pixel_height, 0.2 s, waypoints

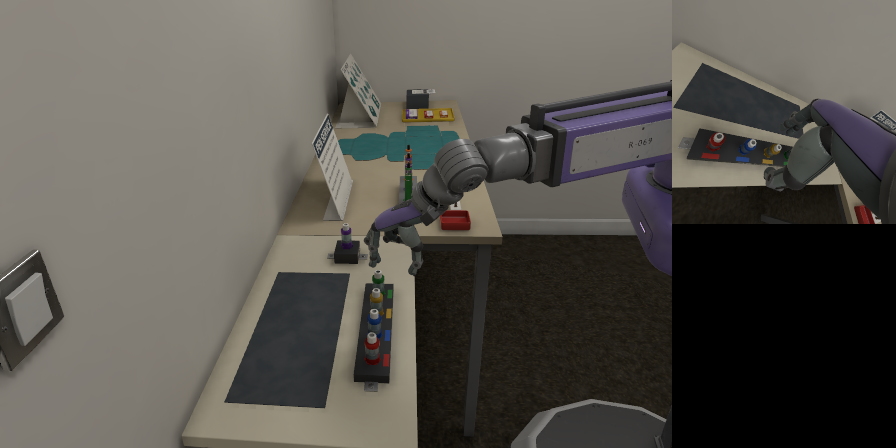R 75 492 788, 0 100 0, -85 0 52, 60, tips 15 10 122, 23 85 123, 7 85 123, -8 32 79, -18 32 70. Base. Camera 671, -3 46 89, 100 6 0

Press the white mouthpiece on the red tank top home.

done
